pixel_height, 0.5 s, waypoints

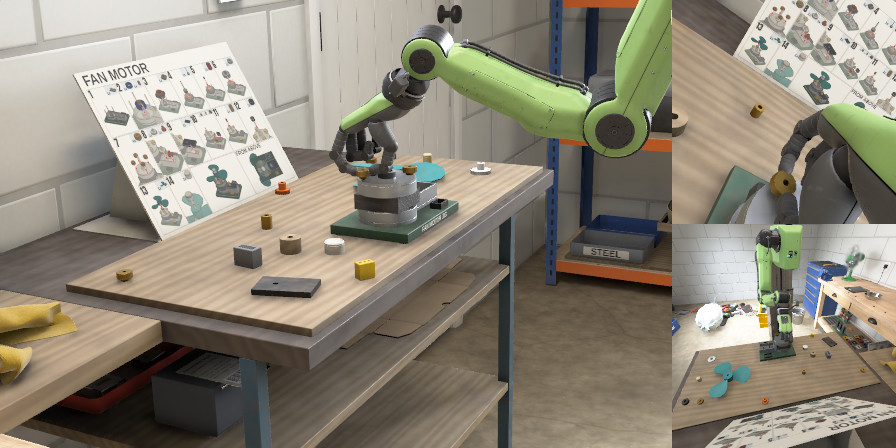R 30 390 1542, 0 100 0, -83 0 56, 5, tips 13 33 107, 23 63 109, 6 44 70, -10 42 62. Base. Camera 491, -1 29 96, 100 4 0

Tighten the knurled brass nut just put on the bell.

R364177099500500500504t507496500i495503500m500500499r500500500 B500500500
